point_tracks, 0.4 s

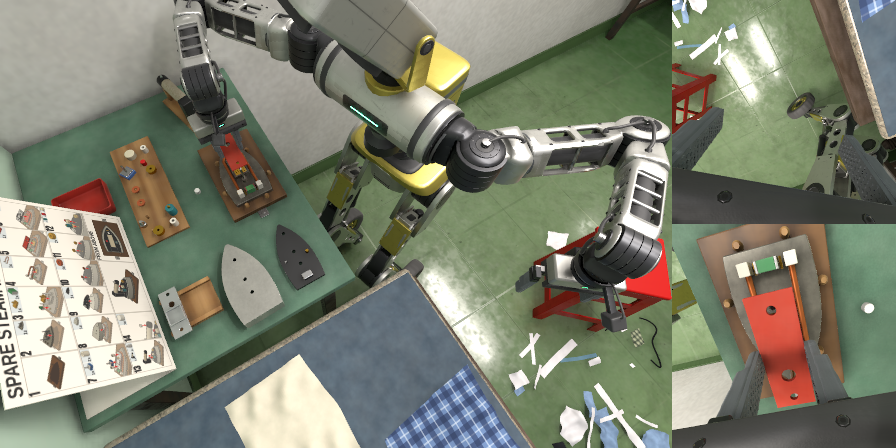R -258 -184 919, 2 43 90, -87 45 -20, 39. L 416 128 726, 1 43 90, -99 -14 8, 110. Base. Camera 863, -1 -43 -90
0: (213.5, 112.8, 0.811)
1: (239.7, 142.2, 0.925)
2: (217.3, 152.2, 0.914)
10: (589.0, 270.0, 0.617)
11: (517.1, 284.4, 0.731)
12: (587.2, 295.1, 0.720)
base: (0.000, 0.000, 0.000)

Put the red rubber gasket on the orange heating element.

0: (213.8, 113.7, 0.814)
1: (238.1, 143.5, 0.928)
2: (219.5, 151.9, 0.918)
10: (589.0, 270.0, 0.617)
11: (517.1, 284.5, 0.731)
12: (587.3, 295.2, 0.720)
